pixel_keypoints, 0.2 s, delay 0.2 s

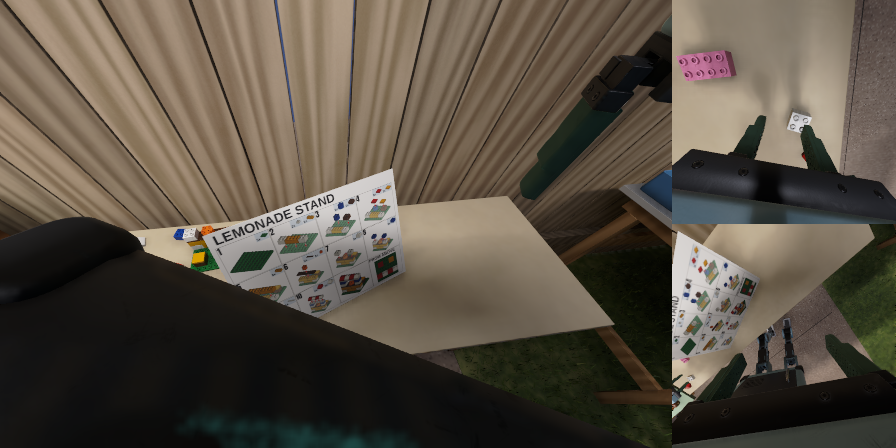R 223 -19 174, 0 62 79, 94 27 -21, 110. L -530 254 488, 0 62 79, -22 77 -60, 50. Base. Head 20 52. Camera 1377, 0 -62 -79

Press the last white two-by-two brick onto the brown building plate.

R939123501 L185673473231719476263666478 B500500500
